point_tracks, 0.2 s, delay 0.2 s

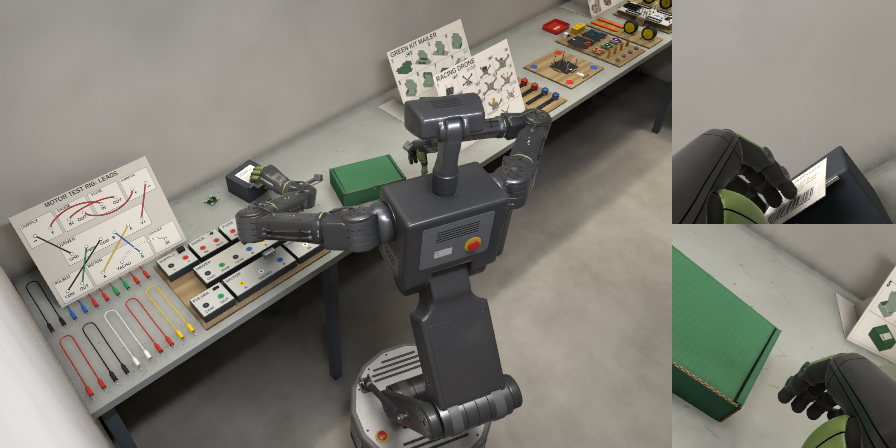R 274 -189 1959, 4 72 69, -33 -64 69, 65, tips 15 7 124, 21 87 125, 4 87 125, -12 88 122, -27 90 109. L -251 -147 2018, -55 17 82, 55 81 20, 21, tips 15 -31 123, 21 -66 125, 4 -68 125, -12 -68 122, -27 -70 109. Base. Camera 2212, -3 -72 -69
0: (419.4, 136.7, 1.876)
1: (422.9, 173.9, 1.930)
2: (411.8, 159.1, 1.989)
3: (0.015, 0.007, 0.124)
4: (0.021, 0.087, 0.125)
5: (0.004, 0.087, 0.125)
6: (-0.012, 0.088, 0.122)
7: (-0.027, 0.090, 0.109)
10: (278.3, 171.7, 1.920)
11: (265.3, 185.2, 2.022)
12: (258.4, 175.3, 2.014)
13: (0.015, -0.031, 0.123)
14: (0.021, -0.066, 0.125)
15: (0.004, -0.068, 0.125)
16: (-0.012, -0.068, 0.122)
17: (-0.027, -0.070, 0.109)
base: (0.000, 0.000, 0.000)

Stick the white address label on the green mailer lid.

0: (419.4, 136.7, 1.876)
1: (423.0, 173.9, 1.930)
2: (411.9, 159.1, 1.989)
3: (0.015, 0.006, 0.124)
7: (-0.028, 0.091, 0.109)
10: (278.2, 171.6, 1.920)
11: (264.7, 184.4, 2.021)
12: (258.8, 175.8, 2.014)
13: (0.015, -0.033, 0.123)
14: (0.021, -0.064, 0.125)
15: (0.004, -0.067, 0.125)
16: (-0.012, -0.065, 0.122)
17: (-0.027, -0.067, 0.109)
